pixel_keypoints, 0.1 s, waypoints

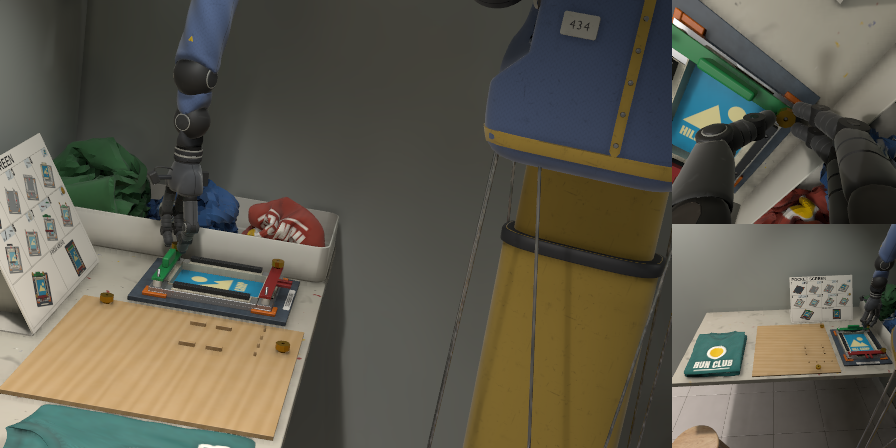R -338 34 2296, -14 95 28, -47 -31 82, 21, tips 0 -22 177, 15 21 178, -15 21 178. Camera 803, 15 -95 -28

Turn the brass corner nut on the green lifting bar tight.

R349442500349526503339518498t500502500i500498500m500493500
